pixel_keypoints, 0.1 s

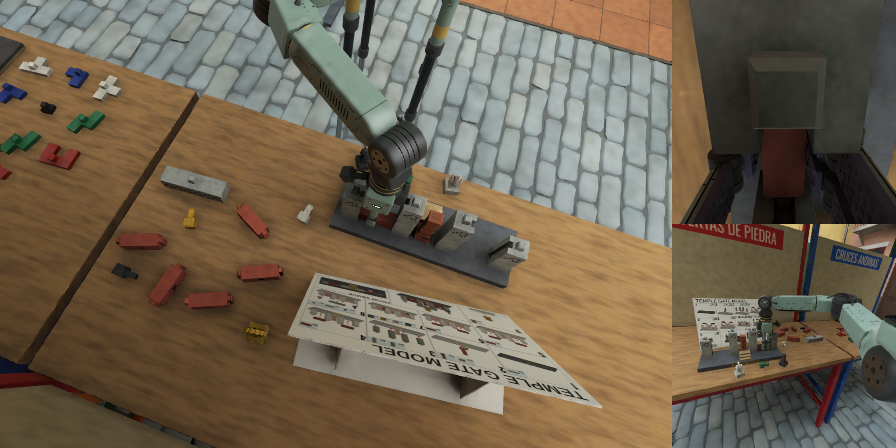R 84 -25 777, -4 37 93, 34 -87 36, 27. Base. Camera 761, 5 -36 -93

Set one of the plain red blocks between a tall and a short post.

R546444501533499498541465504 B500500500
